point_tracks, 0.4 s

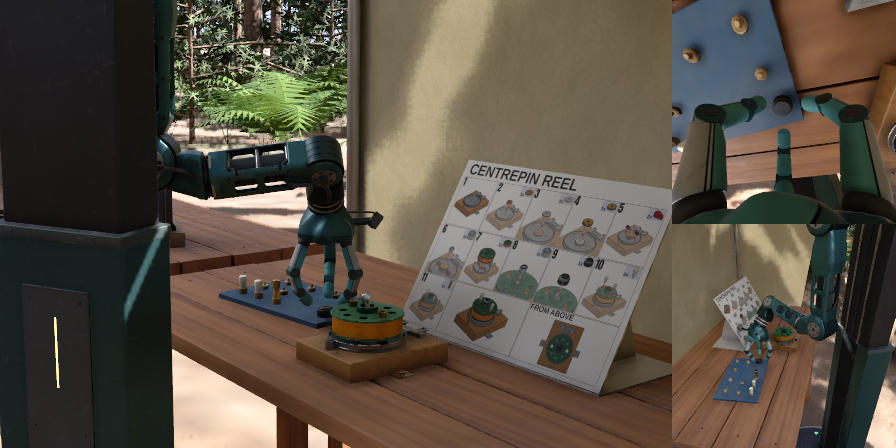R -16 118 1712, 0 98 18, -10 18 -98, 48, tips 0 -32 152, 28 16 153, -28 16 152. Base. Camera 477, 1 -98 -18
0: (325.5, 222.9, 1.690)
1: (327.5, 288.9, 1.745)
2: (323.0, 299.2, 1.678)
3: (0.000, -0.032, 0.152)
4: (0.028, 0.016, 0.153)
5: (-0.028, 0.016, 0.152)
base: (0.000, 0.000, 0.000)

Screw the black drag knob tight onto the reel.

0: (325.4, 231.6, 1.695)
1: (327.1, 298.0, 1.745)
2: (323.3, 306.8, 1.689)
3: (0.000, -0.027, 0.152)
4: (0.023, 0.013, 0.153)
5: (-0.024, 0.013, 0.152)
